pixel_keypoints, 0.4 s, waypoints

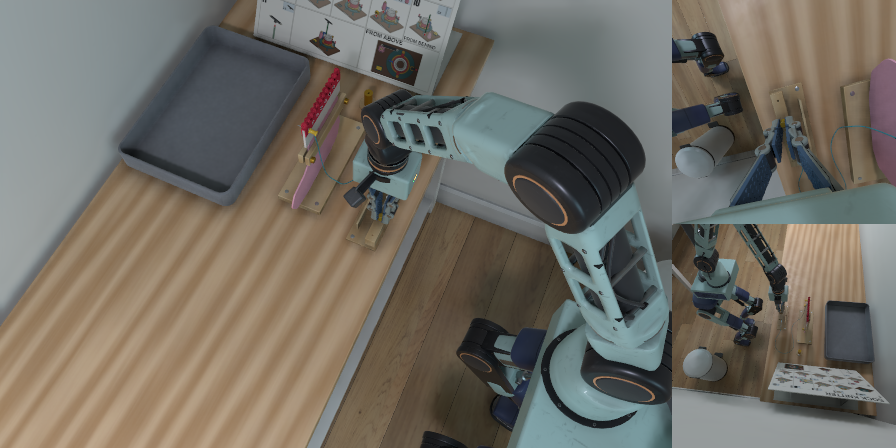R 83 -23 1120, 2 44 90, -91 -37 20, 8. Base. Camera 1825, -3 -45 -89

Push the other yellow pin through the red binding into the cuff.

R563385458549443463539436459 B500500500
